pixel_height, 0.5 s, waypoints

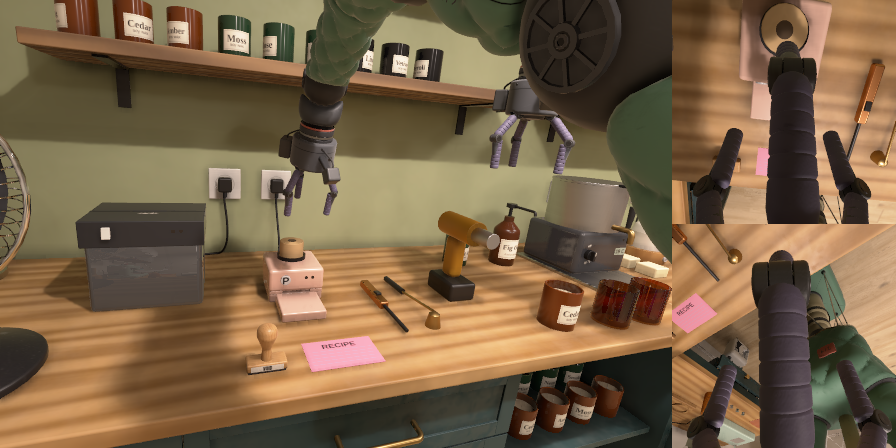R 330 46 637, 0 100 0, 95 0 31, 102. L -54 158 720, -12 96 26, 60 -14 79, 82. Camera 369, 2 26 97, 100 -7 0

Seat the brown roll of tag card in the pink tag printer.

done
